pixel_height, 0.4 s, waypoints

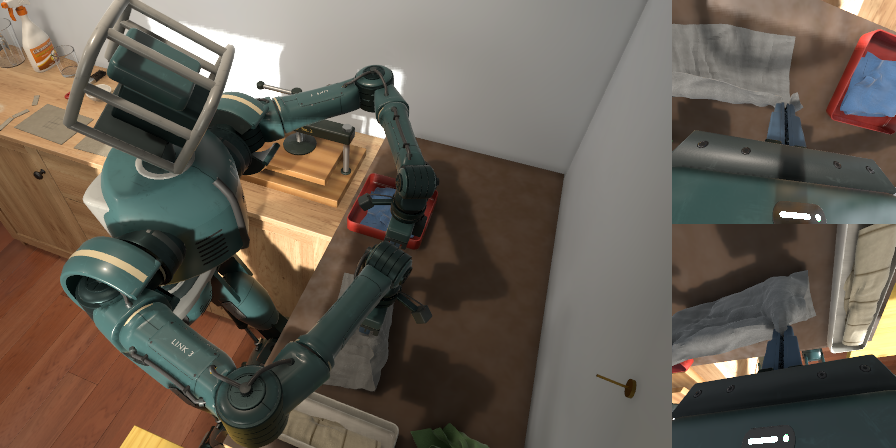R 64 860 500, -12 99 4, -32 0 -95, 3. L 131 860 694, -11 99 5, 32 -1 95, 2. Base. Camera 1017, 0 75 66, 100 -1 0

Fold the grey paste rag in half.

R381335135501500502503 L406256136500500502498 B500500500
